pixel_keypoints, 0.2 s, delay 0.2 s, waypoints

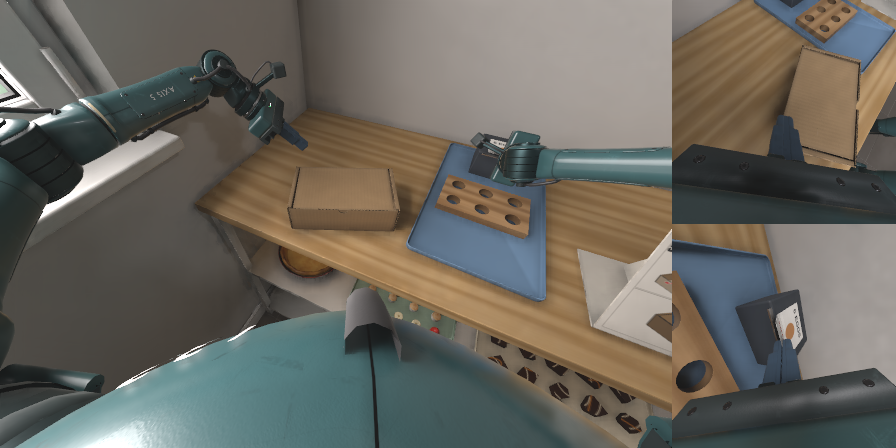R 435 -174 629, 42 -29 86, 22 -88 -41, 0. L -81 -190 580, 66 40 63, 6 82 -58, 0. Base. Head 6 50. Camera 1309, 0 -64 -77

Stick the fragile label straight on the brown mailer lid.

R681394480668398484672385484 L421326500 B500500500 E503499
